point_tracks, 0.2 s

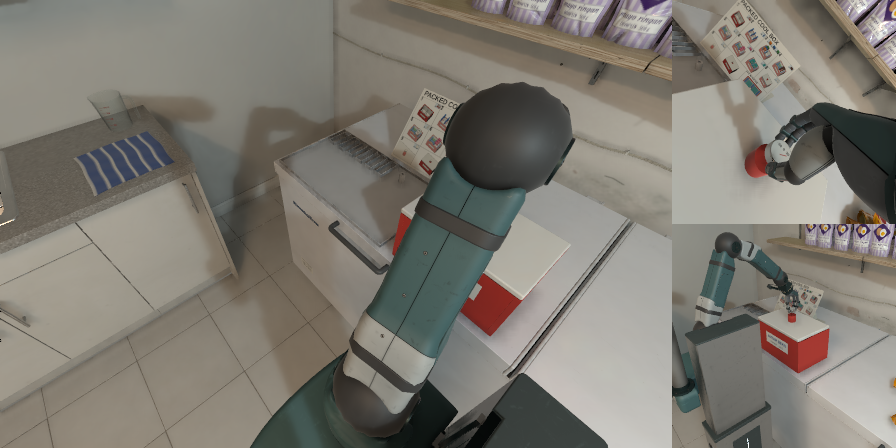R 395 -49 805, -1 67 74, 63 -57 52, 32, tips 15 22 124, 24 69 125, 6 69 125. Base. Head -41 48. Camera 865, 0 -67 -74
0: (511.4, 165.5, 0.715)
1: (487.7, 209.4, 0.791)
2: (495.4, 198.2, 0.818)
3: (0.015, 0.022, 0.124)
4: (0.024, 0.069, 0.125)
5: (0.006, 0.069, 0.125)
base: (0.000, 0.000, 0.000)
head: (-0.707, 0.839)

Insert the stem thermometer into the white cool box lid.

0: (510.5, 167.3, 0.719)
1: (488.1, 209.2, 0.799)
2: (493.6, 201.1, 0.818)
3: (0.016, 0.038, 0.120)
4: (0.023, 0.061, 0.124)
5: (0.006, 0.062, 0.123)
head: (-0.709, 0.839)
